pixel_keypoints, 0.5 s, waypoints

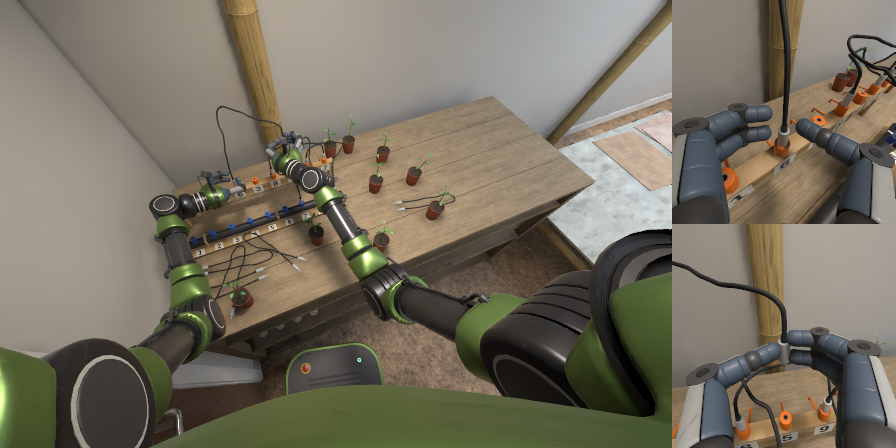R -171 -280 827, -22 -81 54, 97 -23 5, 5, tips 0 -11 128, 12 11 130, -12 11 132. L -349 -161 873, 24 -63 73, 97 22 -13, 23, tips 0 20 129, 12 -20 131, -12 -20 131. Base. Camera 1707, 0 -51 -86

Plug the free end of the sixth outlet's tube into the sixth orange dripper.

R451407500444370501449369500t500505497i500496497m500493496 L377457500401429501394428499t500492500i500509500m500509500 B500500500
